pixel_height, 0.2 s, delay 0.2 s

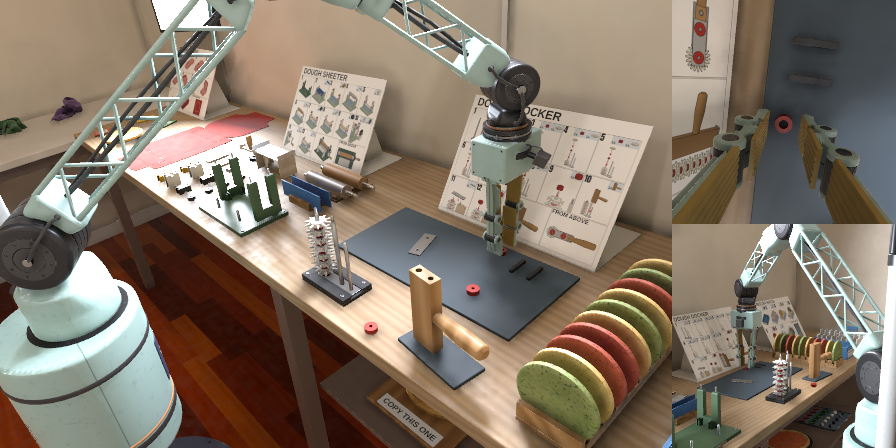R 281 625 944, 0 100 0, -78 0 -63, 36. Camera 672, -6 50 87, 99 13 0

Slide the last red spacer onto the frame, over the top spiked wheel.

R501242035500500500500
